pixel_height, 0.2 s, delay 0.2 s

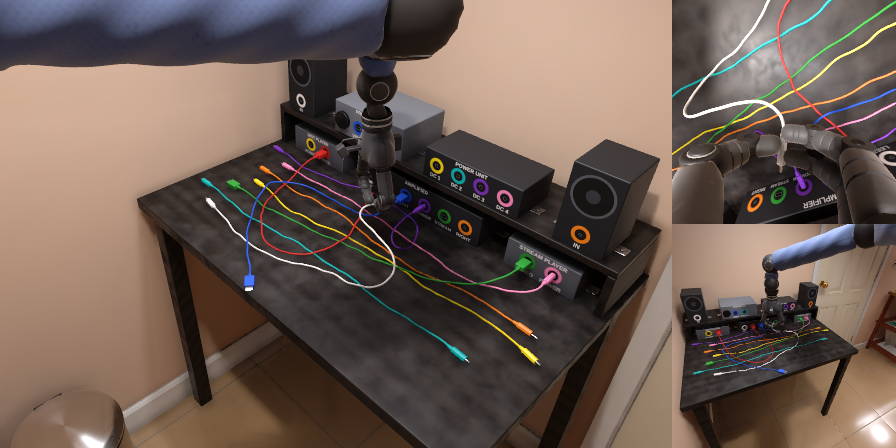R 94 680 987, 5 100 -3, -25 4 97, 0, tips 0 -14 158, 15 6 160, -15 11 160. Base. Camera 775, 1 60 80, 100 -1 0

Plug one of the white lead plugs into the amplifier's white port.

R358183084499465499499t500523483i500480486m500482488 B500500500
